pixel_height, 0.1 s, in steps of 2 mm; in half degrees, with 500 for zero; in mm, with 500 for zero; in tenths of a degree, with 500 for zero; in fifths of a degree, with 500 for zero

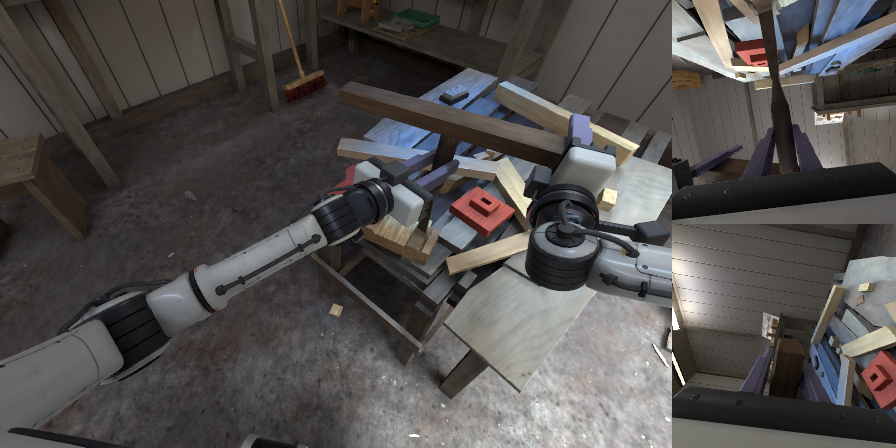R 369 293 437, 47 0 88, 1 100 0, 41. L 197 376 477, 77 9 64, -64 1 77, 32. Base. Head 10 49. Camera 1046, 0 76 65, 100 0 0

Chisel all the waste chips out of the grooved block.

R569137375500500501500 L440163333499500501490 B500500500 E500501
